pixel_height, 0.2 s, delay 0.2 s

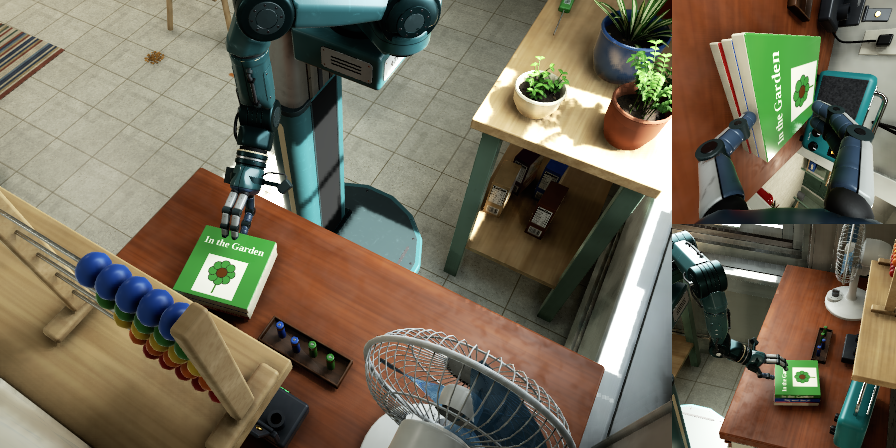R -213 849 564, -22 59 -78, -16 -81 -57, 56, tips 0 -36 122, 10 34 123, -10 34 123. Camera 927, -2 83 56, 100 3 0

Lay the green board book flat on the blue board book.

R238210112500500500523t500488500i500512500m500512500
